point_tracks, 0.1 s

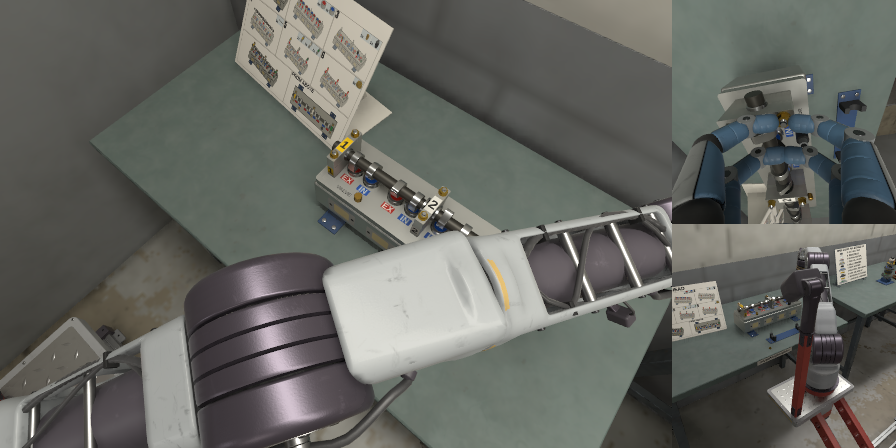R 290 88 596, -11 29 95, -76 60 -27, 9, tips 20 -12 131, 18 12 132, -18 5 129, -18 -5 129. Base. Camera 1639, -1 -42 -91
0: (573.3, 265.4, 0.482)
1: (524.8, 273.3, 0.600)
2: (513.4, 284.9, 0.592)
3: (0.020, -0.012, 0.131)
4: (0.018, 0.012, 0.132)
5: (-0.018, 0.005, 0.129)
6: (-0.018, -0.005, 0.129)
base: (0.000, 0.000, 0.000)

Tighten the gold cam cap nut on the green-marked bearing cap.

0: (571.7, 266.1, 0.483)
1: (526.4, 274.2, 0.600)
2: (515.8, 279.1, 0.597)
3: (0.018, 0.010, 0.113)
4: (0.018, -0.022, 0.100)
5: (-0.018, -0.024, 0.103)
6: (-0.018, 0.024, 0.102)
base: (0.000, 0.000, -0.001)
